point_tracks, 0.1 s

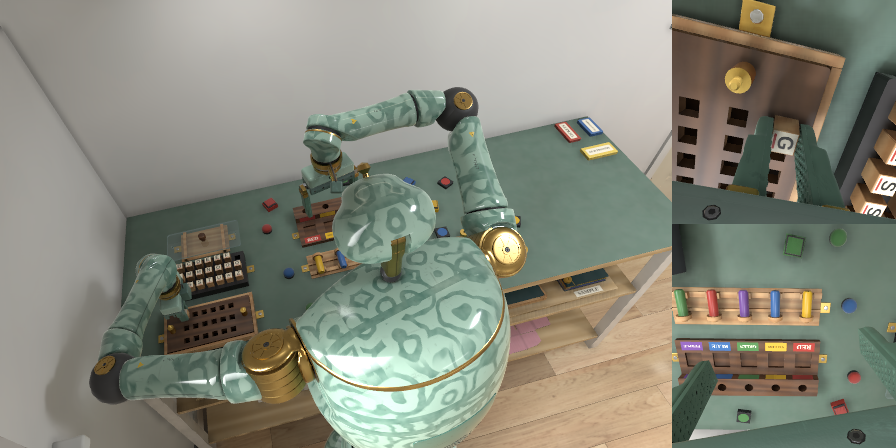R -11 -54 1107, 6 63 77, -88 40 -25, 110. L -417 243 1253, 5 63 77, -24 -74 63, 18. Base. Camera 1140, -6 -63 -77
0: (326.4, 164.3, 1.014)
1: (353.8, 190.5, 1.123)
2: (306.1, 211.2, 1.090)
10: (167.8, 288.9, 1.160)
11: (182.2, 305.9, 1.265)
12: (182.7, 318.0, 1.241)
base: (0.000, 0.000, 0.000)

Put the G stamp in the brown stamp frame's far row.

0: (326.4, 164.3, 1.014)
1: (353.9, 190.5, 1.123)
2: (306.1, 211.1, 1.090)
10: (167.6, 288.7, 1.160)
11: (182.0, 303.4, 1.269)
12: (182.6, 320.2, 1.236)
